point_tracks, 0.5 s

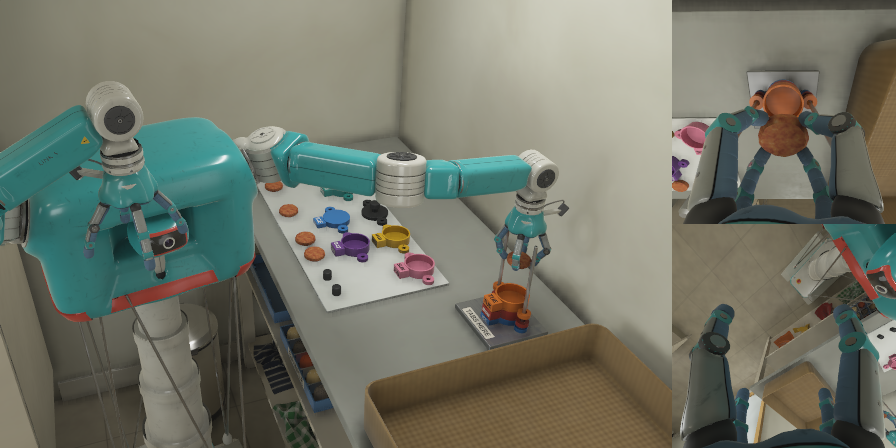R -309 23 1101, 0 84 54, 88 -25 40, 126, tips 0 -73 123, 72 0 123, 0 72 123, -72 0 123. L 398 73 1540, -1 84 54, 90 24 -36, 48, tips 0 30 123, 31 0 123, 0 -31 123, -30 0 123. Base. Camera 1925, 0 -84 -54
0: (123.8, 169.4, 1.037)
1: (87.8, 250.3, 1.072)
2: (181.5, 225.9, 1.131)
3: (0.000, -0.073, 0.123)
4: (0.072, 0.000, 0.123)
5: (0.000, 0.072, 0.123)
6: (-0.072, 0.000, 0.123)
10: (527.4, 209.7, 1.475)
11: (534.2, 260.9, 1.528)
12: (503.2, 252.9, 1.552)
13: (0.000, 0.030, 0.123)
14: (0.031, 0.000, 0.123)
15: (0.000, -0.031, 0.123)
16: (-0.030, 0.000, 0.123)
base: (0.000, 0.000, 0.000)

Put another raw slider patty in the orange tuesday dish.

0: (124.0, 169.3, 1.037)
1: (87.9, 250.1, 1.073)
2: (181.6, 225.8, 1.131)
10: (521.6, 240.5, 1.518)
11: (525.3, 288.4, 1.573)
12: (501.7, 282.0, 1.592)
13: (0.000, 0.025, 0.121)
14: (0.023, 0.001, 0.121)
15: (0.001, -0.023, 0.121)
16: (-0.024, 0.001, 0.122)
